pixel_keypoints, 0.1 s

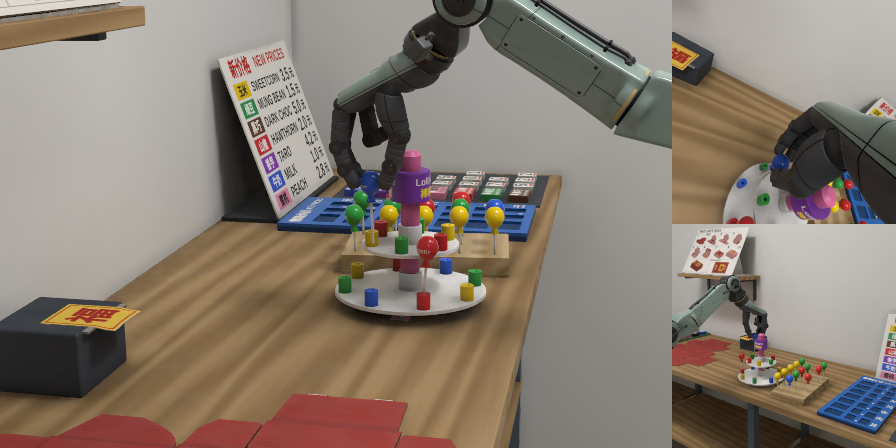R 45 -62 1432, 1 97 25, -84 -13 53, 20, tips 19 36 148, 31 75 150, 8 76 149, -13 51 68. Base. Camera 1324, -2 -97 -24

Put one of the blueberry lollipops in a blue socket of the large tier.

R533333499543473501526470495t501507498i499495498m500498499r500500500 B500500500
